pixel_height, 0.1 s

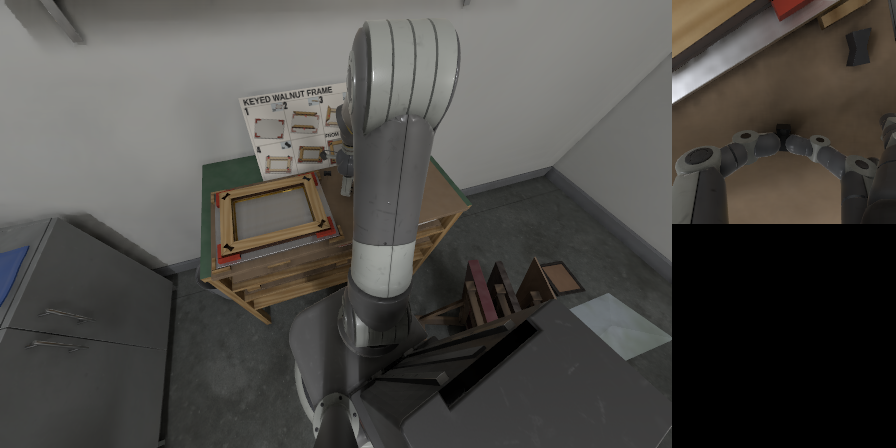R 52 626 584, 1 100 0, 23 0 97, 5, tips 0 -17 158, 30 115 164, 0 12 160, -30 115 164. Base. Head -29 56. Camera 663, 0 83 56, 100 0 0

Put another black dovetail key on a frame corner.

R348181071500499500495t500503498i500492505m500494497r500492505 E500499
